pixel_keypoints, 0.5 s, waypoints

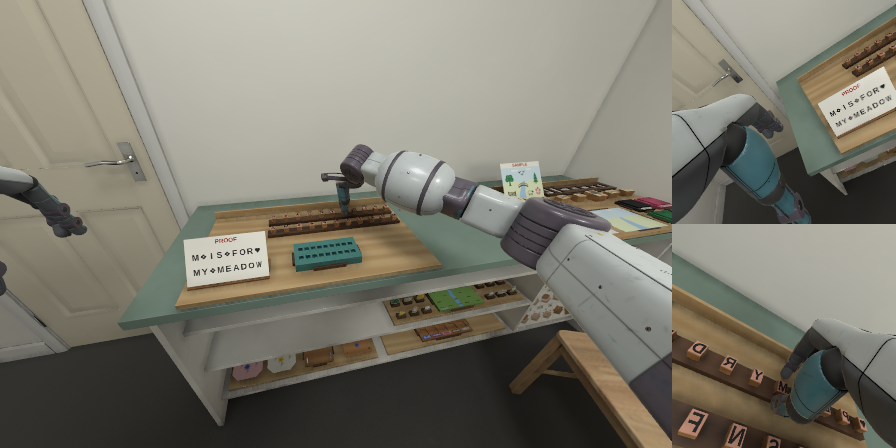R 29 -61 865, -1 80 59, -11 -59 80, 15, tips 21 33 153, 23 83 155, 8 54 93. L -444 40 332, 0 85 52, 27 50 -82, 119, tips 22 14 152, 30 -130 154, 6 -130 154. Base. Head -16 31. Camera 1252, 0 -85 -52

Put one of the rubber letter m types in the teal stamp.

R507433501507479507506474496t500505500i501494500m500500500 L139422498 B500500500 E501500
